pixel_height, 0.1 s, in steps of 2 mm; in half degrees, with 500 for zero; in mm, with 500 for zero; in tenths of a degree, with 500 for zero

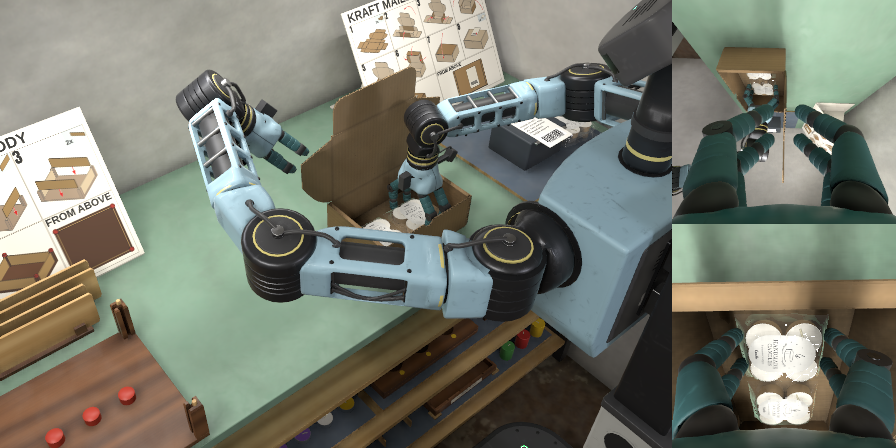R 164 989 1082, 0 100 0, 63 0 -78, 82, tips 19 -50 131, 19 49 131, -19 49 131, -19 -49 131. L -81 768 992, 51 76 40, -63 2 78, 21, tips 19 19 131, 19 -18 131, -19 -19 131, -19 19 131. Base. Camera 1808, 0 69 73, 100 0 0

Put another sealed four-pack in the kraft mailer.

R416212409500500500507t500498500i500505500m500503500r500497500 L289153520500500500501t500500500i500500500m500500500r500500500 B500500500
